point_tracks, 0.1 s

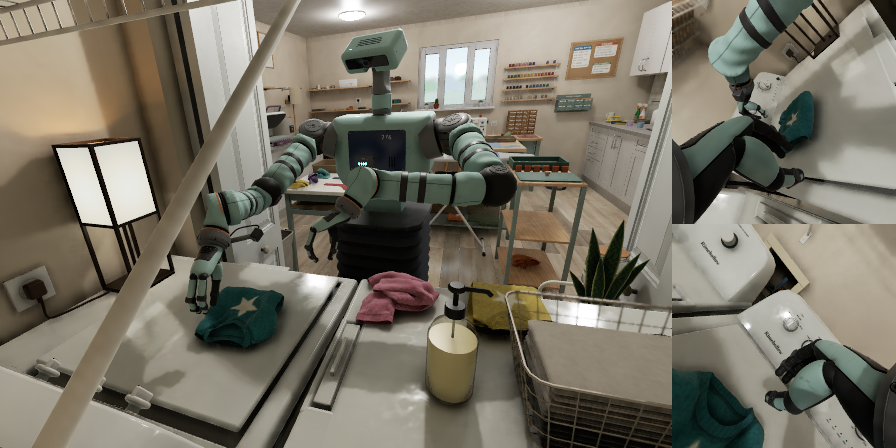R -250 158 638, -1 99 16, -18 16 -97, 22, tips 13 22 104, 18 57 105, 4 56 105. L -32 77 780, -5 98 18, 92 -2 38, 26, tips 13 -20 105, 18 -59 105, 3 -59 105. Base. Camera 470, -6 -93 -35
0: (203.7, 243.8, 0.618)
1: (212.9, 299.6, 0.658)
2: (200.9, 308.1, 0.618)
3: (0.013, 0.022, 0.104)
4: (0.018, 0.057, 0.105)
5: (0.004, 0.056, 0.105)
10: (324.0, 205.2, 0.759)
11: (330.6, 254.5, 0.789)
12: (312.4, 255.6, 0.771)
13: (0.013, -0.020, 0.105)
14: (0.018, -0.059, 0.105)
15: (0.003, -0.059, 0.105)
base: (0.000, 0.000, 0.000)

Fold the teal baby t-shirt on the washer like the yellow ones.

0: (202.0, 235.9, 0.627)
1: (210.1, 291.7, 0.666)
2: (199.4, 299.5, 0.625)
5: (0.003, 0.056, 0.105)
